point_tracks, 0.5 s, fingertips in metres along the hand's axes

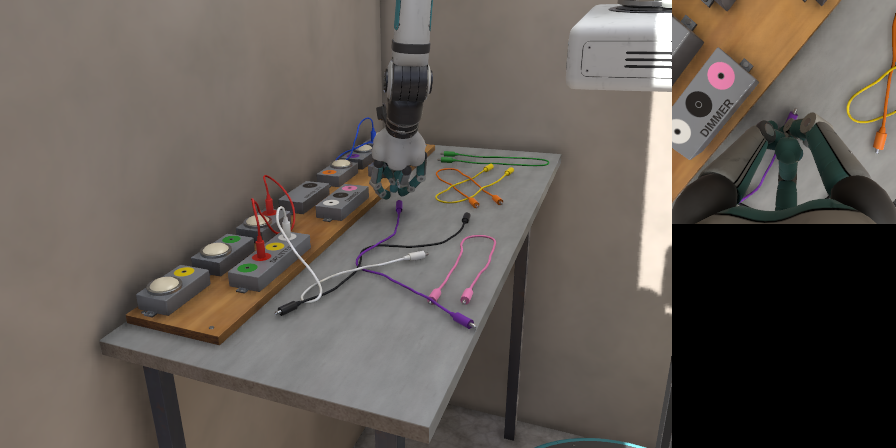R 114 -69 1265, -3 70 72, 79 46 -41, 24, tips 0 21 115, -5 4 131, 10 14 146, 15 -16 87, -16 -5 146. Base. Camera 473, -5 -92 -38
0: (398.8, 140.9, 1.179)
1: (383.3, 183.7, 1.274)
2: (401.7, 193.4, 1.256)
3 thumb: (0.000, 0.021, 0.115)
4 index: (-0.005, 0.004, 0.131)
5 middle: (0.010, 0.014, 0.146)
6 ring: (0.015, -0.016, 0.087)
7 little: (-0.016, -0.005, 0.146)
base: (0.000, 0.000, 0.000)

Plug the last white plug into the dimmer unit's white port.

0: (399.3, 116.2, 1.165)
1: (377.4, 169.8, 1.237)
2: (400.2, 171.7, 1.241)
3 thumb: (0.000, 0.024, 0.113)
4 index: (-0.015, 0.005, 0.120)
6 ring: (0.012, -0.017, 0.093)
7 little: (-0.015, -0.005, 0.146)
